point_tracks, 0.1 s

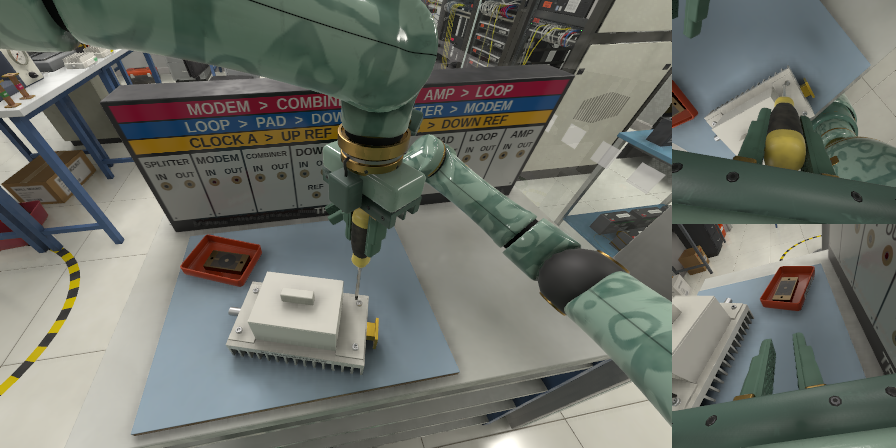R -5 -22 547, -86 47 18, -22 -68 70, 20. L 36 19 365, 0 72 69, 63 54 -56, 29. Base. Head -7 44. Camera 493, 0 -72 -70
0: (386.3, 182.7, 0.525)
1: (334.9, 218.9, 0.533)
2: (330.6, 205.9, 0.561)
10: (370.0, 157.8, 0.282)
11: (374.6, 247.9, 0.351)
12: (349.8, 227.1, 0.379)
base: (0.000, 0.000, 0.000)
head: (-0.124, 0.770)

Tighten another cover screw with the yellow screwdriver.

0: (386.5, 182.6, 0.525)
1: (335.0, 218.9, 0.533)
2: (330.8, 205.9, 0.561)
10: (370.0, 157.5, 0.281)
11: (368.9, 239.0, 0.362)
12: (354.8, 234.6, 0.368)
